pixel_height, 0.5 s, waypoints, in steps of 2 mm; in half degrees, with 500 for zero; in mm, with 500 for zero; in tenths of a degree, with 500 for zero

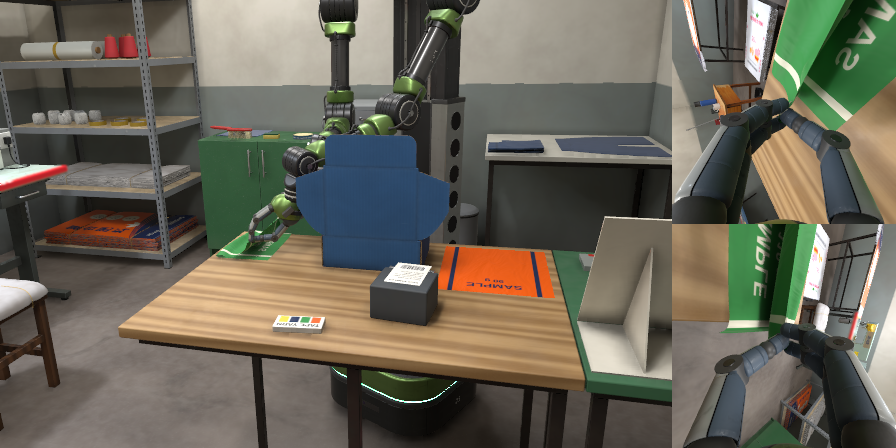R -174 484 1678, -77 63 -10, -62 -78 -8, 0, tips 0 -3 142, 12 5 144, -12 6 145. L -229 483 1461, -77 63 -10, 62 78 8, 0, tips 0 4 145, 12 -3 147, -12 -4 147. Base. Camera 1344, -1 30 96, 100 2 0

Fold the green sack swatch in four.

R290223412502496488500t500501499i500499499m500497499 L265248412502497488500t500493496i500506497m500506496 B500500500
